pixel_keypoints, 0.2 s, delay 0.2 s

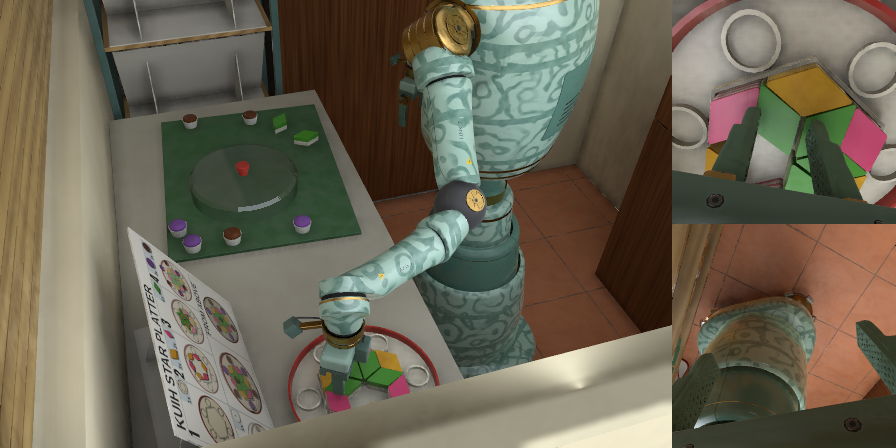R 220 -317 1897, -1 74 67, 56 -55 62, 110. L 12 270 1172, 0 74 67, 29 -64 71, 38. Base. Camera 1034, 0 -74 -67

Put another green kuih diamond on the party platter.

R579277500 L497602542504648540491687539 B500500500
